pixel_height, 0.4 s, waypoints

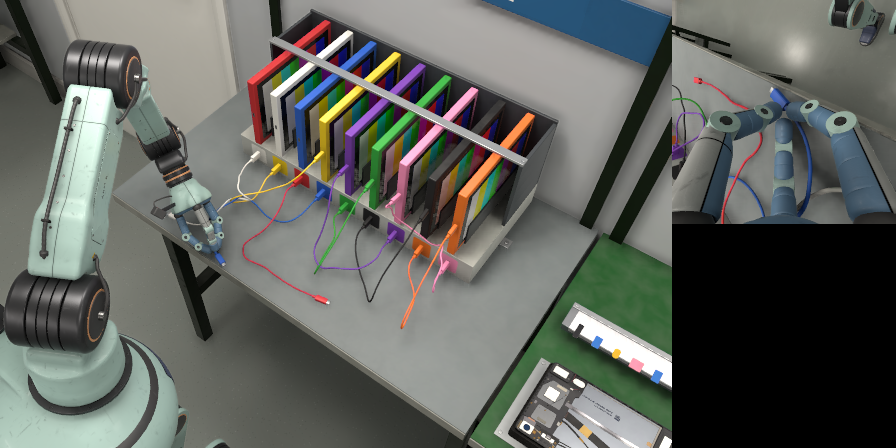R -276 1180 866, 41 69 -60, -39 73 57, 6, tips 0 -11 147, 10 6 147, -10 5 147. Base. Camera 1205, -1 79 62, 100 1 0

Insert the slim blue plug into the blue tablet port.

R214248021500501500501t500500500i500499500m500500500 B500500500
